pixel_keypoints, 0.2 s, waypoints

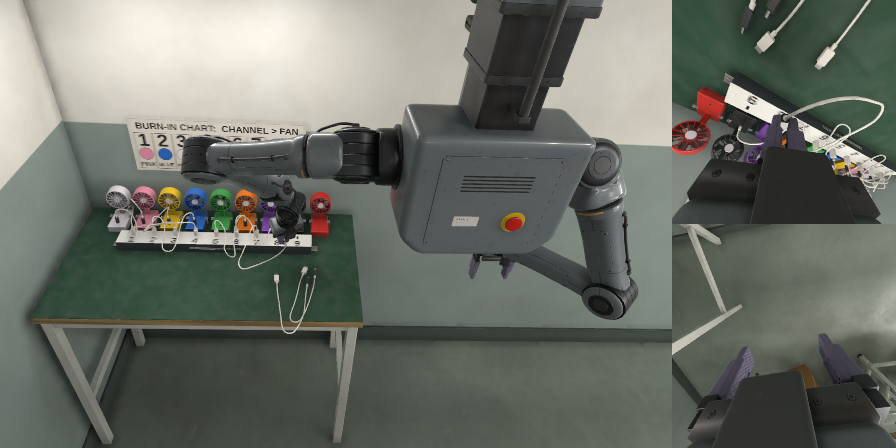R 472 152 1458, -7 77 63, 100 1 9, 94. L -172 46 1526, -19 47 86, -90 27 -35, 11. Base. Camera 1133, 7 -77 -63

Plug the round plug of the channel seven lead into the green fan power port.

R661529500 L446485500441518498447514497 B500500500
